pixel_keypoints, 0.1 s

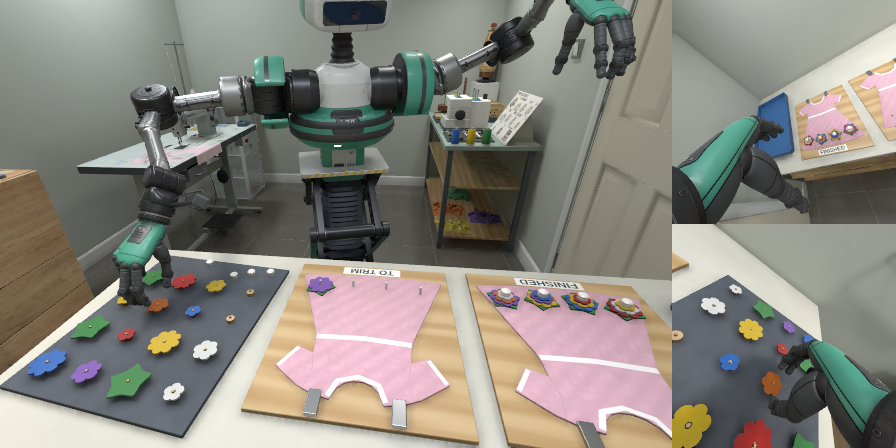R -363 134 675, 3 90 43, -33 41 -85, 44, tips 15 17 124, 23 76 125, 6 77 125, -10 40 67, -21 39 60. L 463 -293 639, 3 89 45, -13 -44 89, 96, tips 15 12 123, 21 -106 124, 4 -106 125, -13 -107 122, -28 -104 102. Base. Camera 1264, -3 -89 -45

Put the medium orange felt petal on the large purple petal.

R303525501332589505305620497t500500500i500500500m500500500r500500500l500500500 L761157500 B500500500
